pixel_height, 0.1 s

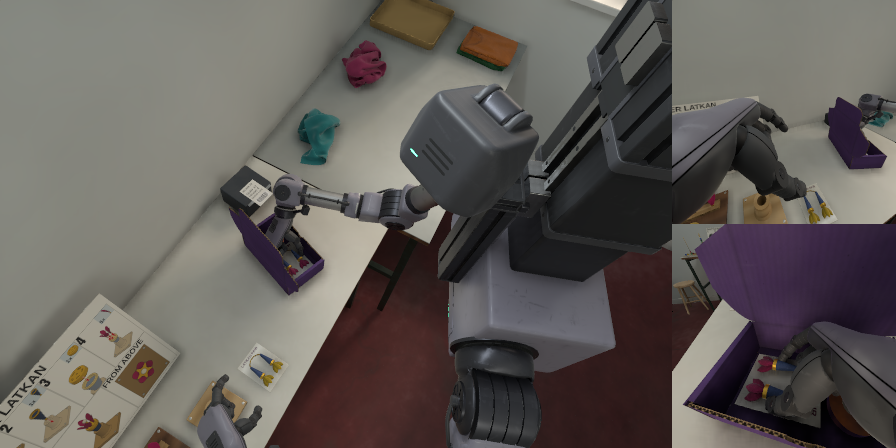R -52 1214 551, 43 80 -42, -77 8 -63, 34, tips 15 11 124, 23 77 126, 5 44 63, -12 43 55, -28 41 51. L -129 954 127, 18 76 63, 81 25 -54, 51, tips 15 -1 125, 25 -91 126, 5 -43 74, -11 -40 66, -27 -37 59. Base. Camera 1243, 6 87 49, 100 -7 0

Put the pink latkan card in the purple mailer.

R290260019500500500485t503518498i499483497m500500500r500500500l500500500 L238396290500500500499t500500500i499500500m500500500r500500500l500500500 B500500500
